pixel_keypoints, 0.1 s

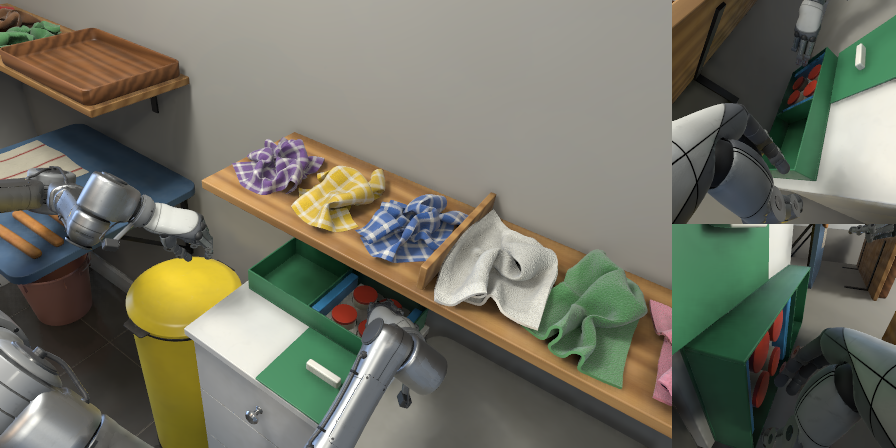R 133 204 1088, 45 0 89, -82 -40 41, 45, tips 14 21 134, 26 82 136, 7 82 136, -11 44 71. L -299 68 1123, 12 60 79, -99 13 5, 14, tips 15 -29 134, 16 -72 136, 7 -47 80, -11 -43 71. Base. Camera 1637, 7 -80 -60

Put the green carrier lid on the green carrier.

R528667479569665477534635485t498489500i500511500m500511500r500500500 L341495500352547500370544500t499500500i501500500m500500500r500500500 B500500500
